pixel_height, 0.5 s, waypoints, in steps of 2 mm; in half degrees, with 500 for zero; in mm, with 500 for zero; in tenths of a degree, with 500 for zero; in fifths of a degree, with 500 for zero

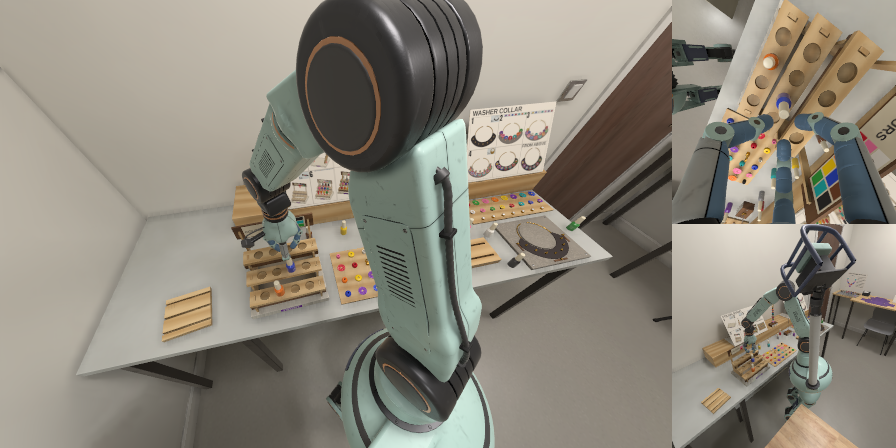R -145 541 376, -1 100 1, -24 -1 97, 29, tips 0 -23 146, 20 11 147, -19 11 147. Base. Head -43 49. Camera 1557, 0 75 66, 100 0 0

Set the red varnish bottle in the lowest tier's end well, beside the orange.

R285248508500500500501t500500500i500500500m500500500 B490470500 E501500
